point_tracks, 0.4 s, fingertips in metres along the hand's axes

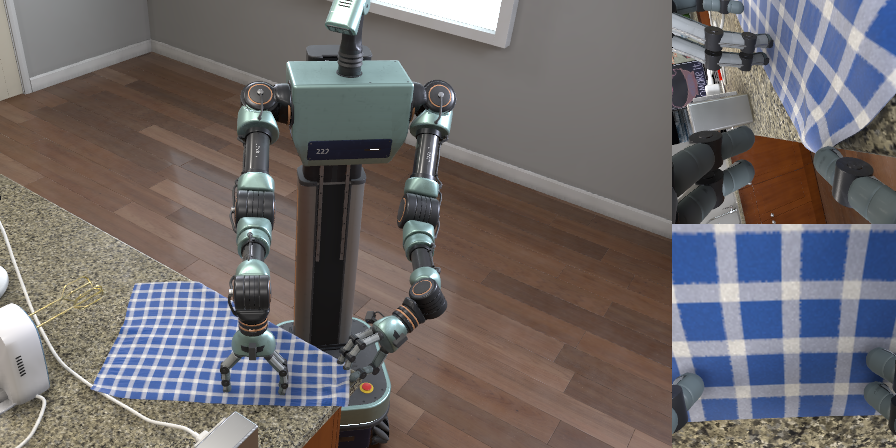R -174 346 1479, -3 90 44, 100 0 6, 100, tips 0 -59 145, 12 58 147, -12 58 147. L 33 312 1491, -74 61 -26, 36 70 62, 36, tips 0 27 145, 12 -26 147, -12 -26 147. Camera 2061, 6 -82 -56
0: (252.5, 338.5, 1.426)
1: (225.7, 385.0, 1.476)
2: (281.8, 384.3, 1.483)
3 thumb: (0.000, -0.059, 0.145)
4 index: (0.012, 0.058, 0.147)
5 middle: (-0.012, 0.058, 0.147)
10: (390.4, 330.9, 1.522)
11: (354.6, 374.6, 1.508)
12: (345.6, 359.7, 1.474)
13 thumb: (0.000, 0.027, 0.145)
14 index: (0.012, -0.026, 0.147)
15 middle: (-0.012, -0.026, 0.147)

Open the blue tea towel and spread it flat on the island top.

0: (252.6, 338.7, 1.427)
1: (225.8, 385.1, 1.476)
2: (281.6, 384.5, 1.483)
3 thumb: (0.000, -0.059, 0.146)
10: (406.3, 315.9, 1.533)
11: (370.9, 359.1, 1.519)
12: (362.3, 344.0, 1.484)
13 thumb: (0.000, 0.028, 0.146)
